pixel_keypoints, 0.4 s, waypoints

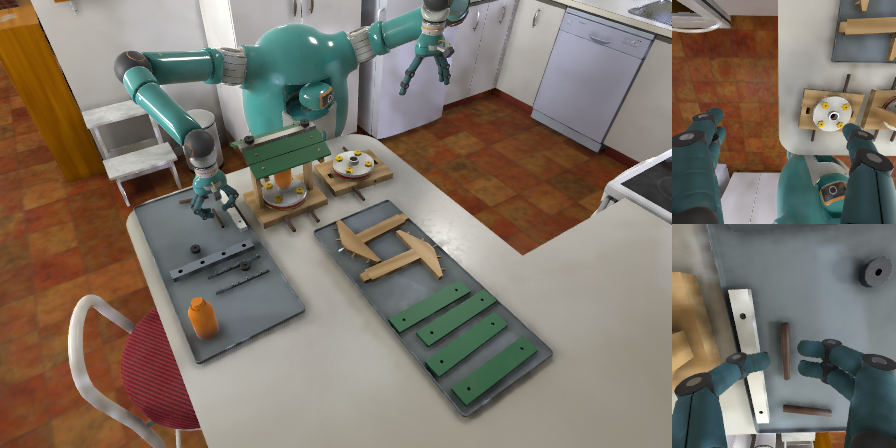R -340 -33 1234, 1 72 69, -85 36 -37, 26, tips 0 -22 129, 12 21 130, -12 21 130. L 255 -402 1231, 0 72 69, -87 34 -35, 126, tips 0 75 145, 12 -74 147, -12 -74 147. Base. Camera 874, 0 -72 -69

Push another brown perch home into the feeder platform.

R373433500391477501372487499t500500500i500501500m500500500 L592228500565299500605282500t500500500m500500500 B500502497
